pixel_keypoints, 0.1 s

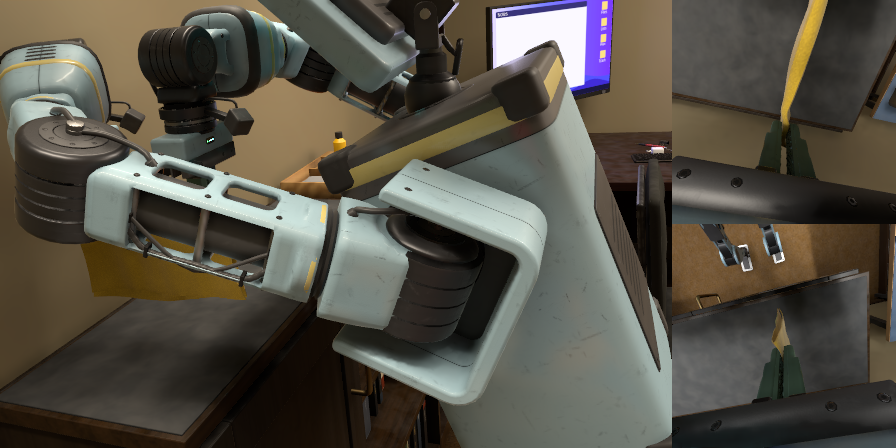R -167 -5 812, 10 94 33, -36 35 -86, 2. L -339 -10 883, 10 94 33, -36 34 -87, 8. Base. Camera 429, -10 -94 -33

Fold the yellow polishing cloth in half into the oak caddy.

R357358501377489499369497503 L244364501258492503268483499 B501478499
